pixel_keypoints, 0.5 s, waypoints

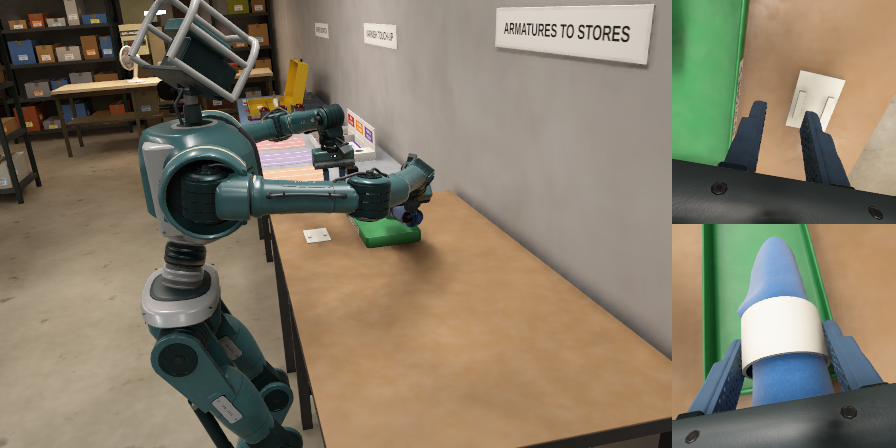R 181 -43 1562, -10 38 92, 98 -12 15, 62. L -2 -95 1586, 6 91 41, -98 13 -14, 30. Base. Camera 633, -6 -93 -36

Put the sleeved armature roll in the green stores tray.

R552439563533469560557464558 L479386515473447517490443517 B500500500
